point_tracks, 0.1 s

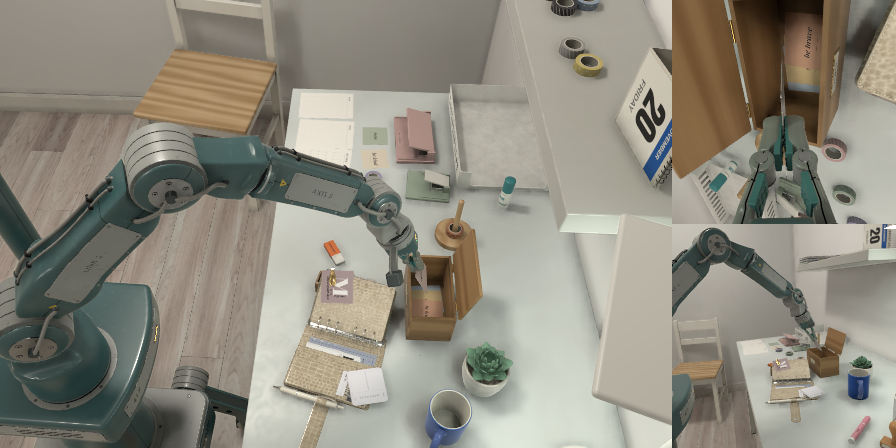R 152 79 1151, 43 58 69, -90 23 37, 0. Base. Camera 1108, 0 -62 -78
0: (391.8, 228.3, 1.068)
1: (420.1, 263.2, 1.147)
2: (410.1, 265.3, 1.154)
base: (0.000, 0.000, 0.000)

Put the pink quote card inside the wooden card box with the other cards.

0: (398.9, 239.7, 1.092)
1: (426.2, 273.0, 1.171)
2: (416.3, 275.0, 1.178)
